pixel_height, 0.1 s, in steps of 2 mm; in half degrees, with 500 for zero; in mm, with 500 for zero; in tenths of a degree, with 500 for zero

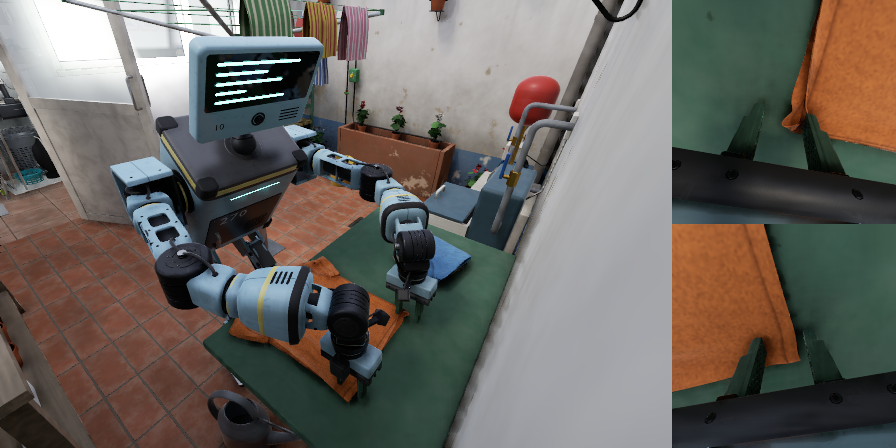R 49 611 335, 7 100 -6, 80 -9 -60, 40. L 202 607 519, 7 100 -6, -79 9 61, 40. Base. Camera 1409, 2 55 84, 100 -3 0

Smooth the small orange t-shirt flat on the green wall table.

R354385399499500499500 L410313401499500499500
